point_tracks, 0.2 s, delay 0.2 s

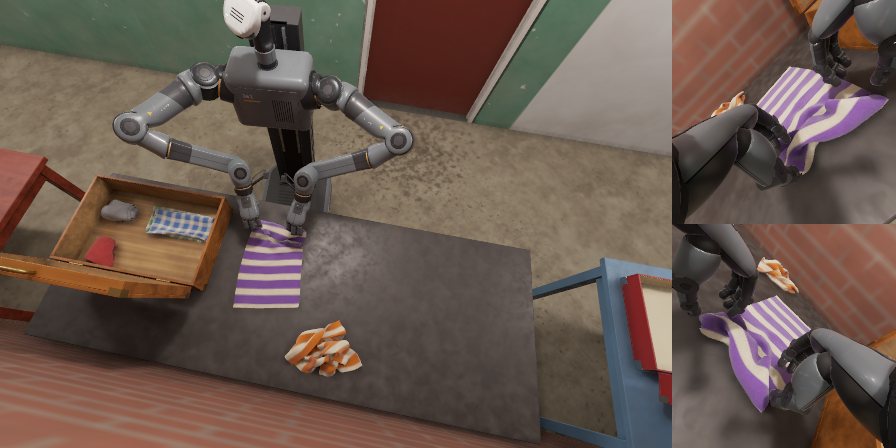R -314 -18 1257, -2 41 91, 17 90 -41, 36, tips 17 21 123, 26 73 125, 6 73 125, -15 73 121. L -160 0 1262, -2 40 92, 30 -87 39, 36, tips 17 -20 124, 26 -73 125, 6 -73 125, -15 -73 121. Base. Camera 1999, 3 -39 -92
0: (249.5, 204.4, 1.148)
1: (256.0, 212.3, 1.268)
2: (256.9, 224.8, 1.246)
3: (0.017, 0.021, 0.123)
4: (0.026, 0.073, 0.125)
5: (0.006, 0.073, 0.125)
6: (-0.015, 0.073, 0.121)
10: (292.1, 209.8, 1.152)
11: (297.6, 217.0, 1.273)
12: (292.6, 229.2, 1.251)
13: (0.017, -0.020, 0.124)
14: (0.026, -0.073, 0.125)
15: (0.006, -0.073, 0.125)
16: (-0.015, -0.073, 0.121)
base: (0.000, 0.000, 0.000)

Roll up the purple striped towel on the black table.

0: (249.4, 200.3, 1.153)
1: (255.5, 210.5, 1.271)
2: (256.3, 222.5, 1.245)
4: (0.026, 0.074, 0.125)
6: (-0.015, 0.074, 0.121)
10: (292.2, 206.7, 1.156)
11: (297.2, 216.2, 1.275)
12: (292.5, 228.1, 1.249)
15: (0.006, -0.074, 0.125)
